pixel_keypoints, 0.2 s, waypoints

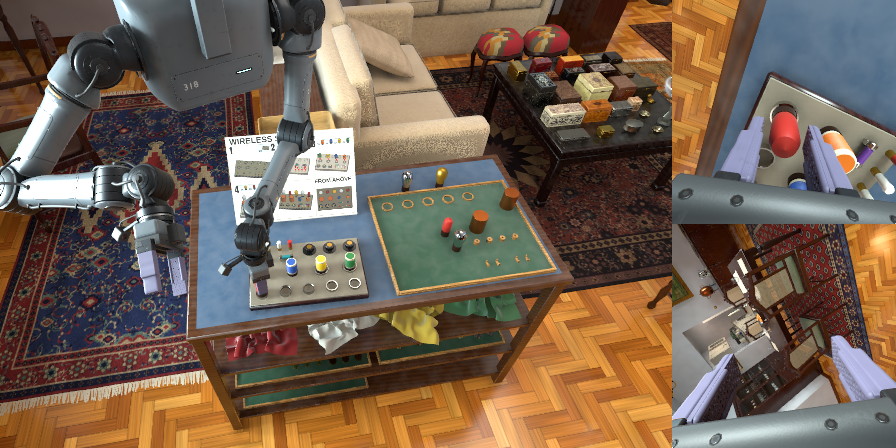R -316 119 873, 23 95 -21, 14 18 97, 94. L -220 171 1348, -1 66 75, -38 -70 61, 42. Base. Camera 2030, 0 -66 -75

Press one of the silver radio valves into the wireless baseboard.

R322503500 L419546495421572496427597496
